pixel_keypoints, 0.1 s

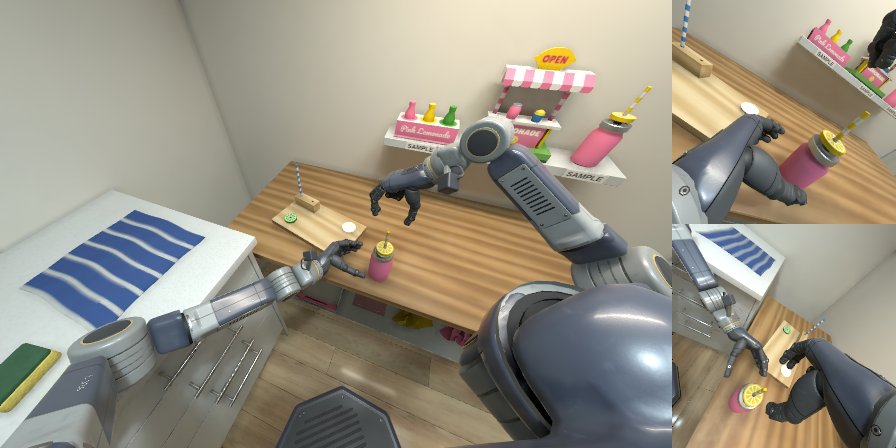R 134 -23 538, -2 71 70, -86 -37 35, 62, tips 15 8 124, 24 85 126, 6 85 125, -10 40 66, -21 39 59. L 70 104 668, 94 24 25, 0 73 -69, 92, tips 15 7 124, 21 -101 126, 4 -100 125, -12 -101 122, -28 -100 104. Base. Head -19 47. Camera 639, 0 -68 -73

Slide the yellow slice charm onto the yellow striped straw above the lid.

R566419501t500500500i500500500m500500500r500500500l500500500 L480537495520576489517526499t500500500i500500500m500500500r500500500l500500500 B500500500
